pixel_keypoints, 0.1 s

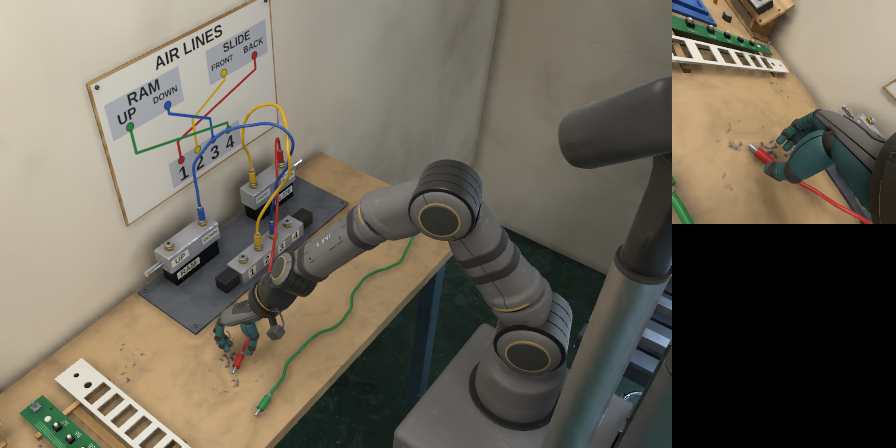R -177 223 1249, -3 81 59, -97 -17 19, 28, tips 13 19 104, 18 60 105, 3 60 105. Base. Camera 1900, 0 -73 -68

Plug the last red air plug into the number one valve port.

R398623510414700509390692509t500500500 B500500500
